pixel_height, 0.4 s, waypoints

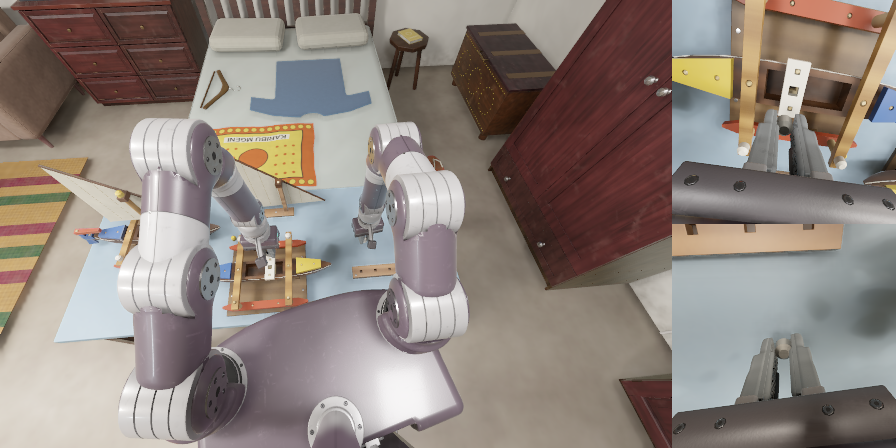R 103 862 437, 0 100 0, -97 0 -23, 17. L -204 753 334, 0 100 0, -100 0 -8, 17. Base. Head -18 60. Camera 910, 0 87 50, 100 0 0

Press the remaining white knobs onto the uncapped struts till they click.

R363238049500500500483 L267252157500500500483 B450538548
